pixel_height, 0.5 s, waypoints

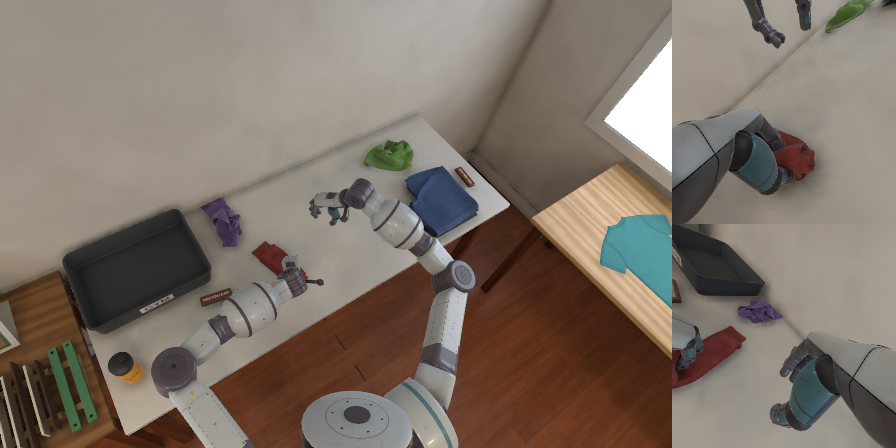R 70 1377 919, 0 100 0, -85 0 52, 50, tips 21 23 153, 29 94 155, 6 93 154. L -43 1518 724, -1 100 3, 21 3 -98, 6, tips 22 -45 152, 30 -71 154, 6 -71 153. Base. Camera 1546, 7 84 54, 100 -8 0

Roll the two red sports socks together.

R323217169500500500501t500500500i500499500m500500500 L291275030496479498494t502480493i500514495m500505498 B500500500
